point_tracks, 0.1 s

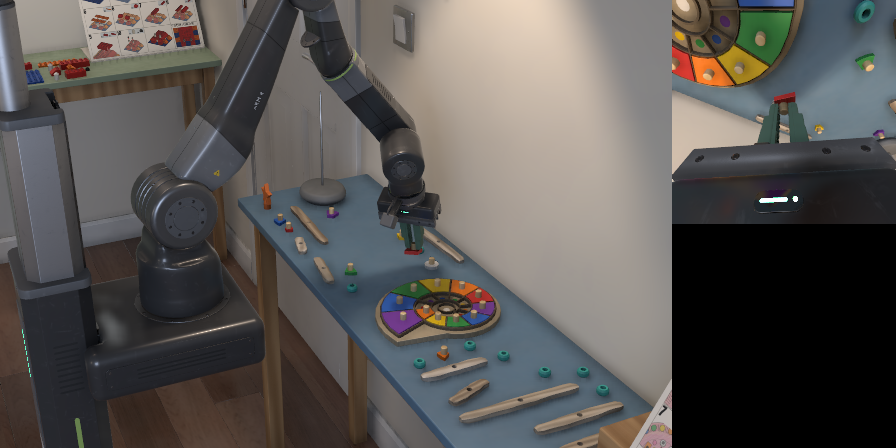R 152 34 1957, 15 69 71, -93 -15 34, 11. Base. Camera 981, -2 -90 -44
0: (406.9, 196.9, 1.872)
1: (420.5, 241.5, 1.952)
2: (405.4, 239.1, 1.963)
base: (0.000, 0.000, 0.000)

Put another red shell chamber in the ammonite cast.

0: (417.1, 216.3, 1.818)
1: (424.3, 260.4, 1.902)
2: (413.8, 259.6, 1.906)
